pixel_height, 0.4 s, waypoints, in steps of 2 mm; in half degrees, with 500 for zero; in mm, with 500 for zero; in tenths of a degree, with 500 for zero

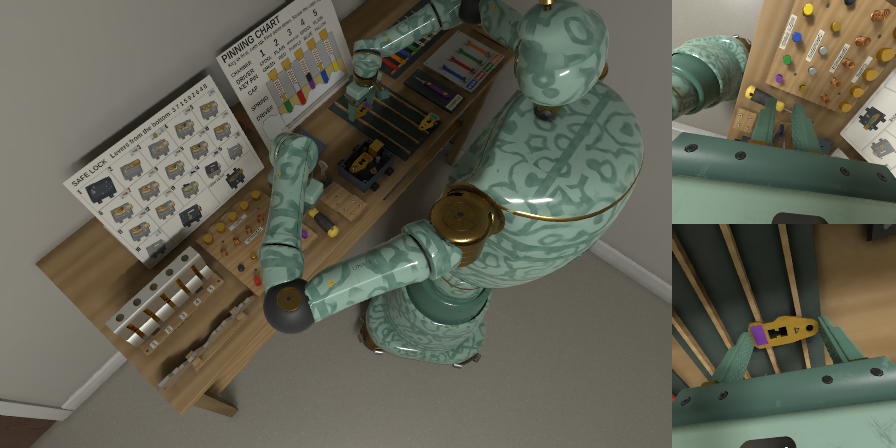R 119 1059 929, 0 100 -1, -64 0 -76, 79. L -54 903 493, -1 100 0, -87 0 50, 20. Base. Camera 1950, 4 89 45, 100 -4 0

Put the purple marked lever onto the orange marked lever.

R361110466500500500491 L296206523 B500500500
